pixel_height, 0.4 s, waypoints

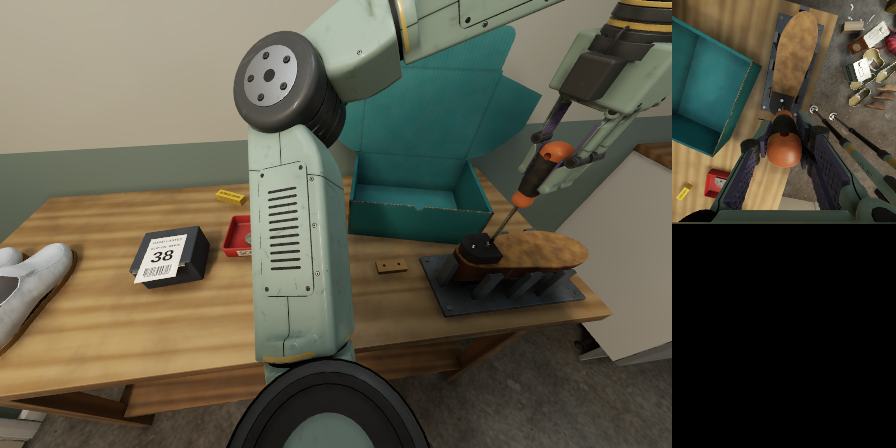R 287 187 285, 3 100 3, 35 2 -94, 31. Base. Head -4 46. Camera 499, 0 72 69, 100 0 0

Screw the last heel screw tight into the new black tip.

R546168311498393497491 B500500500 E499499
